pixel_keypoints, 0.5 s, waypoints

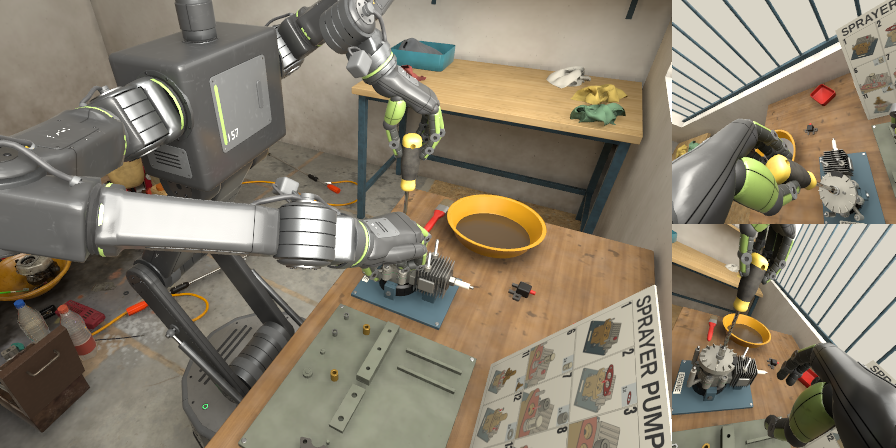R 85 58 643, 20 57 80, 83 -53 17, 46, tips 15 16 124, 23 77 125, 6 77 125, -10 40 66, -22 39 59. L 125 -124 722, 3 79 61, -100 -2 7, 25, tips 16 -29 124, 22 -68 125, 4 -68 126, -13 -61 121, -28 -64 109. Base. Camera 1476, -2 -80 -60

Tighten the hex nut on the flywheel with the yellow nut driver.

R547487500537575500575537501i501500501r500500499l500500500 L578283506568384516577394491t504461481i498522492m501515494r500500500l500500500 B500500500
